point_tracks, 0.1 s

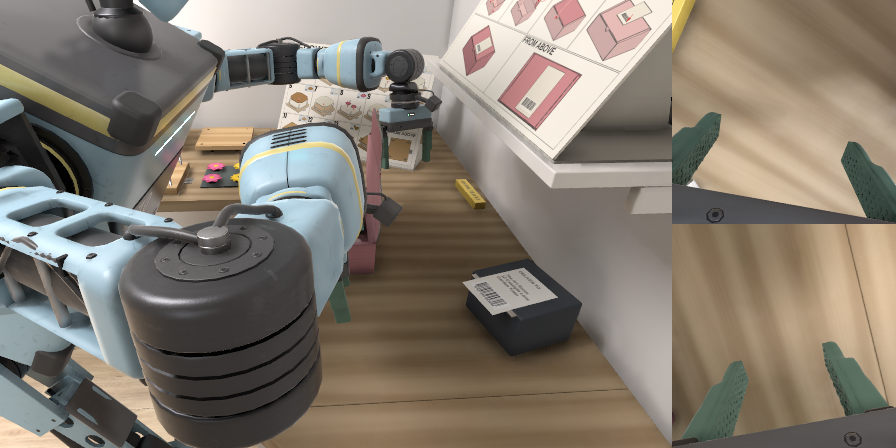R 8 99 637, 19 84 51, 0 52 -85, 63. L 163 -149 1072, 6 93 35, -91 20 -35, 100. Base. Camera 517, 2 -85 -53
0: (322.9, 222.1, 0.576)
1: (340.4, 276.1, 0.672)
2: (341.2, 315.4, 0.602)
10: (404.4, 106.2, 1.030)
11: (382.2, 162.8, 1.051)
12: (426.7, 155.2, 1.093)
base: (0.000, 0.000, 0.000)

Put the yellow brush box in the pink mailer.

0: (322.7, 222.3, 0.575)
1: (340.3, 276.1, 0.672)
2: (341.3, 315.5, 0.602)
10: (428.0, 113.1, 1.035)
11: (402.2, 167.8, 1.063)
12: (449.8, 163.1, 1.089)
